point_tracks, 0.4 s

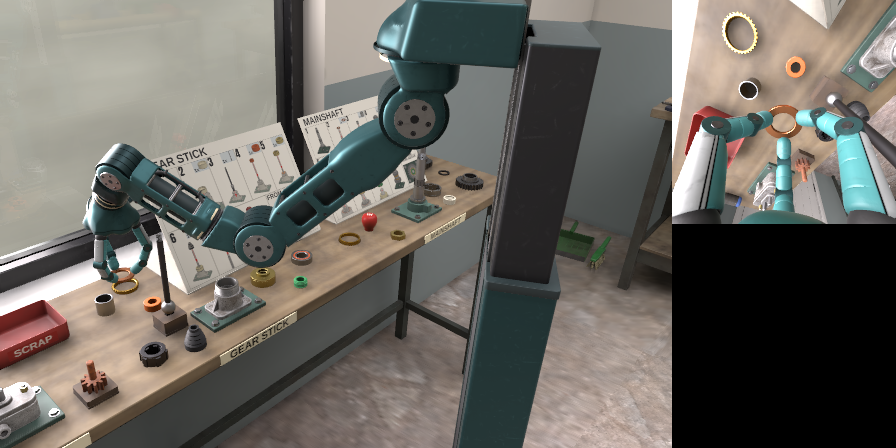R -419 87 1141, -2 89 46, 73 33 -60, 33, tips 0 -24 150, 22 13 151, -22 13 151. Base. Camera 739, 2 -89 -46
0: (109.9, 212.6, 1.086)
1: (112.7, 262.9, 1.157)
2: (126.7, 273.1, 1.125)
3: (0.000, -0.024, 0.150)
4: (0.022, 0.013, 0.151)
5: (-0.022, 0.013, 0.151)
base: (0.000, 0.000, 0.000)

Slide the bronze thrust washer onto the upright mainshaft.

0: (151.1, 177.8, 1.138)
1: (153.8, 229.2, 1.205)
2: (164.3, 235.5, 1.181)
3: (0.000, -0.021, 0.149)
4: (0.014, 0.009, 0.148)
5: (-0.015, 0.009, 0.148)
